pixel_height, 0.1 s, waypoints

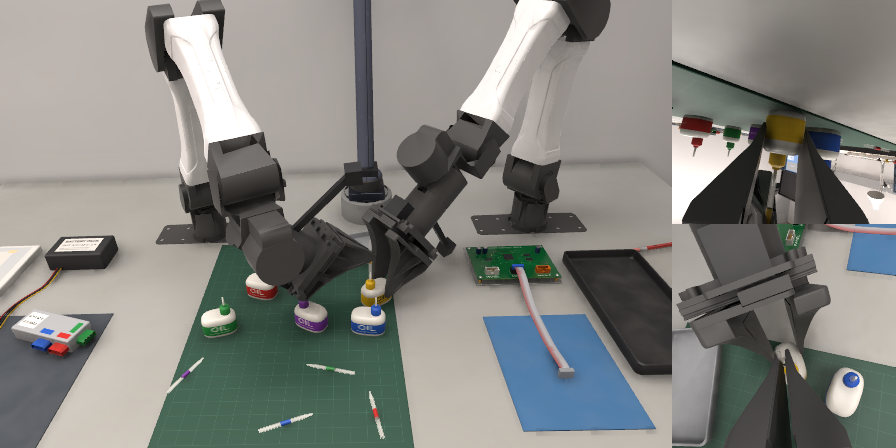R 28 406 584, 68 67 28, 38 0 -92, 4. L 54 476 599, -66 63 -42, 54 0 -84, 28. Camera 498, -2 52 86, 100 4 0

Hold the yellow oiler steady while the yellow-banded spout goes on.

R367256087500501500496 L384285021501501500490
